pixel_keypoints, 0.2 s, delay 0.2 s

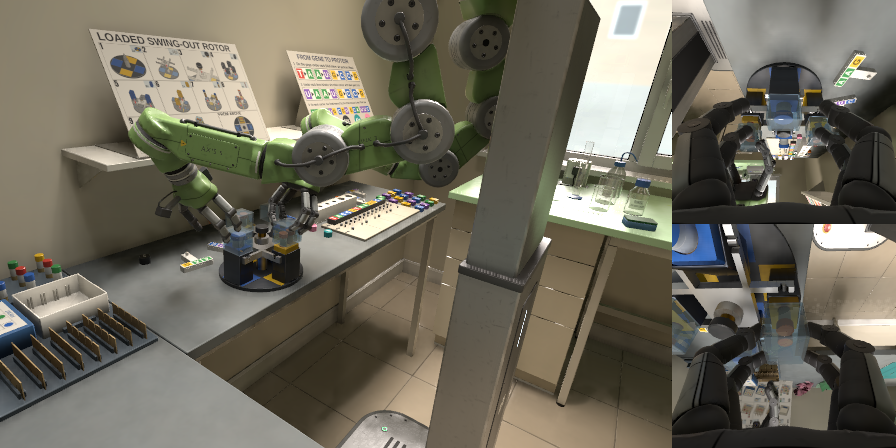R -118 2 1017, -31 95 -3, 82 25 -51, 40, tips 19 -27 146, 18 29 146, -18 29 146, -18 -27 146. L -268 5 936, 23 68 70, -81 -26 52, 77, tips 18 47 146, 18 -46 146, -18 -47 147, -18 47 146. Base. Camera 527, 7 -93 -35

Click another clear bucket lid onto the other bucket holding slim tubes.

R465434501444499497458507505t500528489i499462484m499461483r499536485 L356443500366493502396512498t500500500i500500500m500500500r500501500 B500500500
